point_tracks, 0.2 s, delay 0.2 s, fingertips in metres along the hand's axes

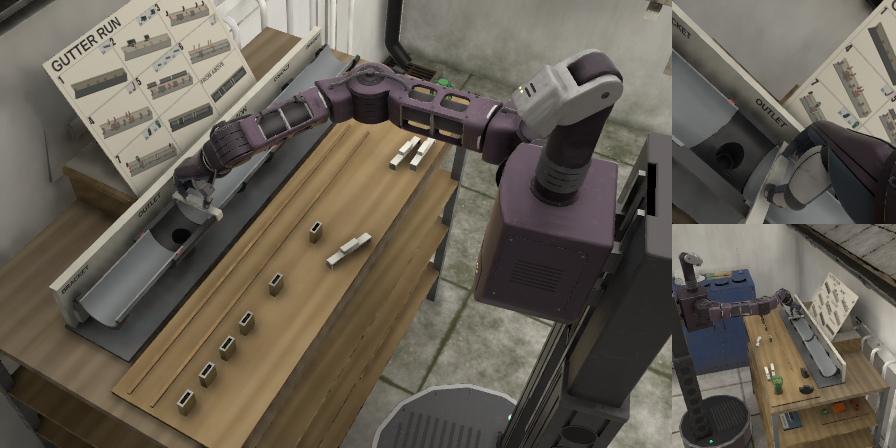R -273 -48 1367, -3 65 76, -88 -37 29, 22, tips 12 15 104, 12 62 105, 5 38 53, -9 36 47, -18 35 43. Base. Camera 1116, 2 -66 -75
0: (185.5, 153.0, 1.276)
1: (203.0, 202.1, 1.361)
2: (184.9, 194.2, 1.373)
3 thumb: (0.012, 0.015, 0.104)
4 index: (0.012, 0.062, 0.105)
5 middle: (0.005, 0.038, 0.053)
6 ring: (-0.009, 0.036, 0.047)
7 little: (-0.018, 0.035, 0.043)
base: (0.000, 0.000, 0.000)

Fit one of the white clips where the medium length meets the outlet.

0: (186.4, 158.1, 1.286)
1: (201.7, 205.3, 1.373)
2: (190.0, 200.4, 1.381)
3 thumb: (0.015, 0.033, 0.100)
4 index: (0.014, 0.043, 0.100)
5 middle: (0.005, 0.038, 0.052)
6 ring: (-0.009, 0.036, 0.046)
